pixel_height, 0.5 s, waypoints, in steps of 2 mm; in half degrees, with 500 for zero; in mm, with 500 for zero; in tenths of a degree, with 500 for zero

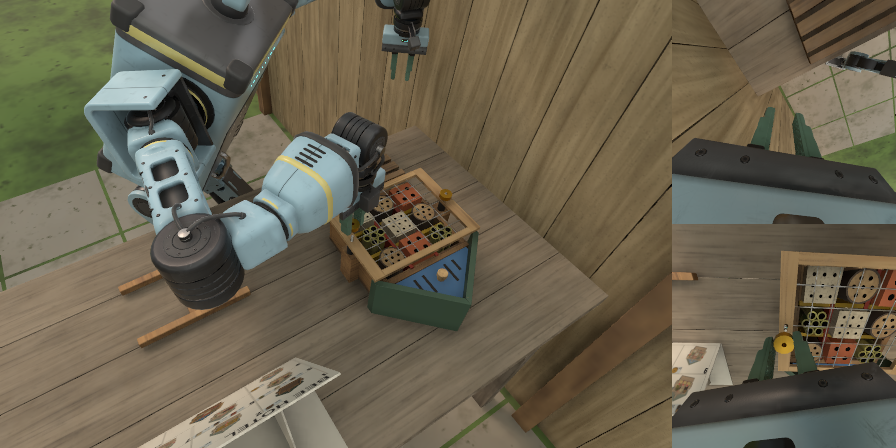R 49 664 545, 1 100 0, 69 0 72, 25. L 187 650 1048, 1 100 0, -99 1 14, 26. Base. Camera 1651, 2 77 63, 100 -2 0

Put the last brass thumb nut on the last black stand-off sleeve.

R352224490500500500492 L399073501500500502500 B500500500
